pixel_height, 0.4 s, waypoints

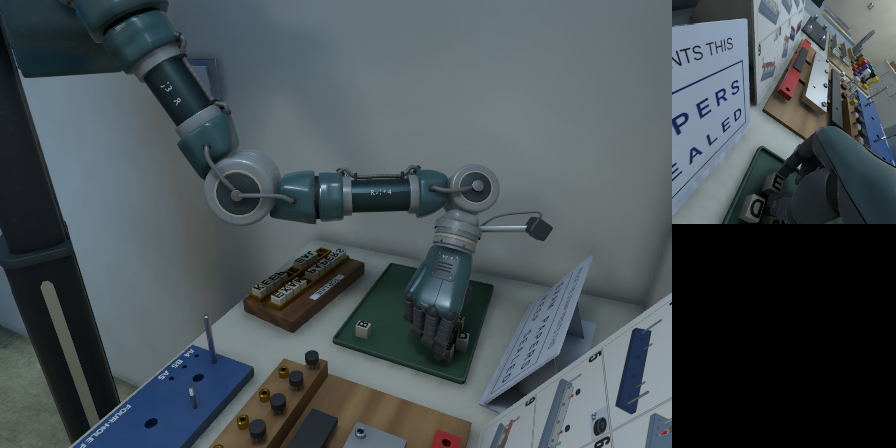R 145 415 488, -1 100 2, -50 1 -86, 8, tips 15 31 125, 15 63 126, 7 44 74, -10 40 66, -21 39 60. Base. Camera 439, -1 41 91, 100 2 0

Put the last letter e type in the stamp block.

R444335040500500500492t501513496i502488496m500500495r500500495l500500497 B500500500
